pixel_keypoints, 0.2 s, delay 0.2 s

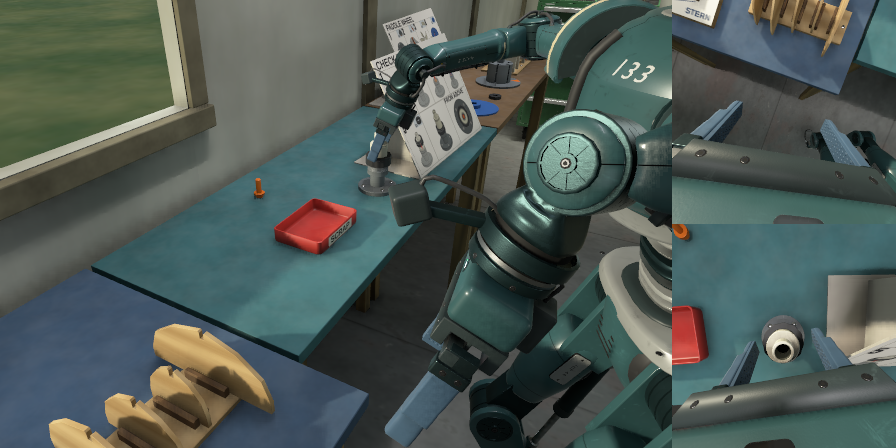R 98 -173 1152, -28 70 65, 38 -54 75, 74. L 71 123 415, -40 77 50, 37 -36 86, 110. Base. Camera 538, -1 -86 -51

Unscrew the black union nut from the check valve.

R567321493535388513548377484 L669564500 B500500500
